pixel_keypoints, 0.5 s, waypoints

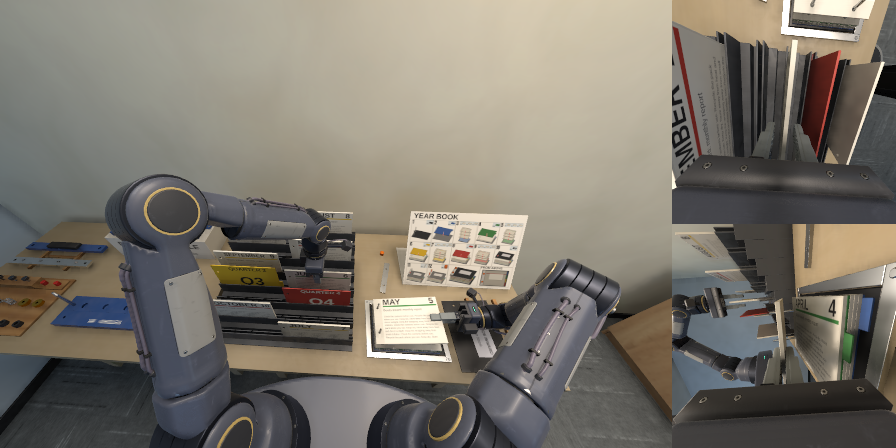R 314 302 718, -98 9 16, 18 71 68, 5. L -56 163 712, 0 71 70, -6 70 -71, 26. Base. Camera 1595, 0 -71 -70

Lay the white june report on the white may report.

R633641521596637502593649539 L479539500482579513482571487 B500500500
